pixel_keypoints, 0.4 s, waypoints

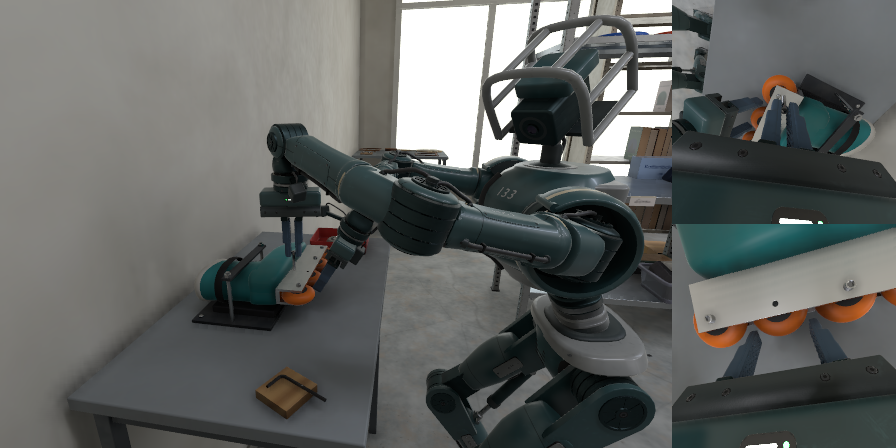R -30 124 827, -49 80 35, 19 -30 93, 62. L -84 50 711, 1 95 30, -100 1 -2, 9. Base. Camera 438, -1 -95 -30

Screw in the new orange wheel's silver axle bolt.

R523517495493592492500568494 L457397497455490499464489498 B500500500
